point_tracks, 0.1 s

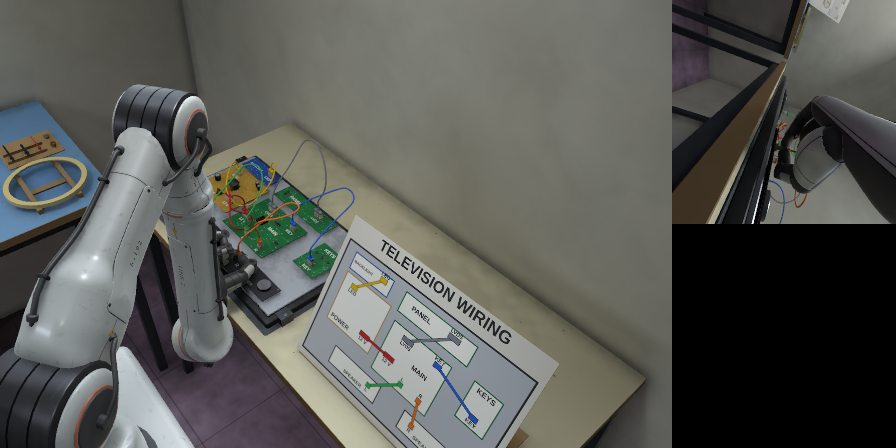R -201 62 1289, 55 -32 77, -79 -50 36, 0, tips 23 53 154, 26 79 156, 9 64 89, -15 61 79, -31 59 72. Base. Camera 967, 0 -74 -67
0: (202.0, 273.2, 1.197)
1: (245.4, 254.0, 1.286)
2: (238.6, 249.2, 1.293)
3: (0.023, 0.053, 0.154)
4: (0.026, 0.079, 0.156)
5: (0.009, 0.064, 0.089)
6: (-0.015, 0.061, 0.079)
7: (-0.031, 0.059, 0.072)
base: (0.000, 0.000, 0.000)

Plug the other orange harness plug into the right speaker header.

0: (202.7, 275.0, 1.200)
1: (246.1, 255.8, 1.289)
2: (239.3, 251.1, 1.296)
3: (0.028, 0.067, 0.148)
4: (0.029, 0.065, 0.149)
6: (-0.015, 0.062, 0.079)
7: (-0.030, 0.059, 0.073)
